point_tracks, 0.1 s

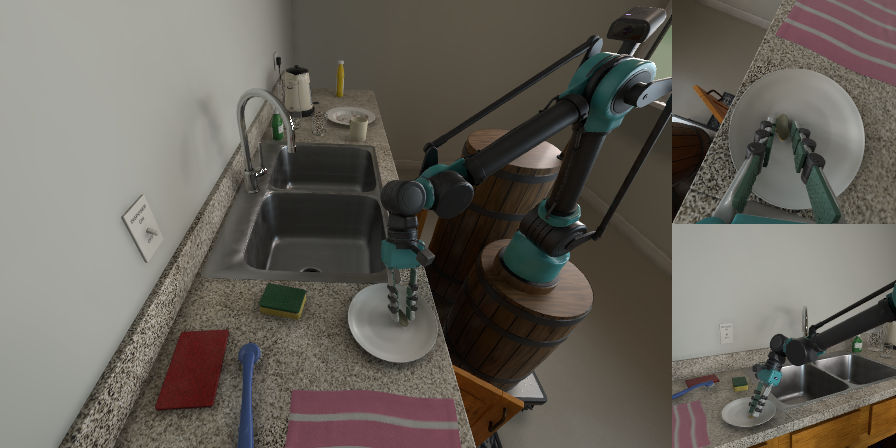R 150 195 672, 4 99 17, -99 6 -14, 22. Camera 1519, 4 -77 -64
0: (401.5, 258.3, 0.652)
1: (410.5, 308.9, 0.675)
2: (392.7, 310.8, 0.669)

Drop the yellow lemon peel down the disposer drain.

0: (402.8, 254.2, 0.645)
1: (410.9, 305.8, 0.667)
2: (393.5, 307.3, 0.662)
